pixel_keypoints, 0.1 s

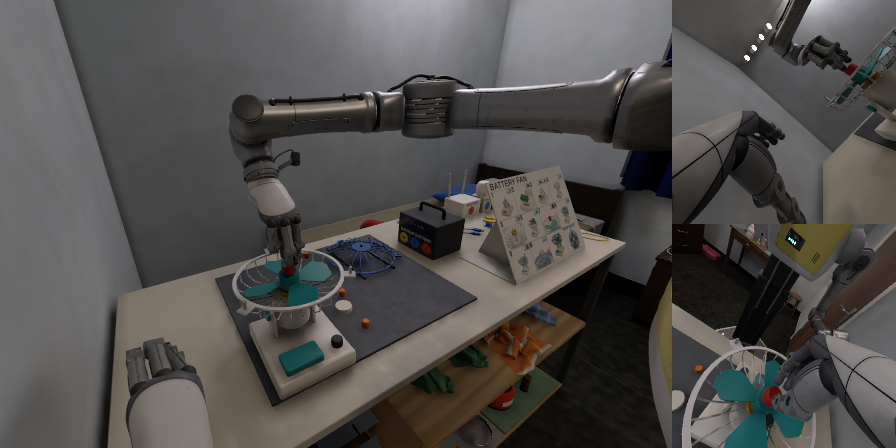R -94 60 588, 1 92 39, 48 34 -81, 13, tips 16 36 134, 26 65 136, 7 65 135, -11 44 71. L -212 221 380, -59 33 74, 25 94 -23, 104, tips 9 10 133, 25 -112 135, 7 -113 135, -11 -113 131. Base. Camera 507, -1 -92 -39

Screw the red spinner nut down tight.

R447460506449544502454554510t500500500i500500499m500500500r500500500 L352781500336845500324687500m500500500 B500500500
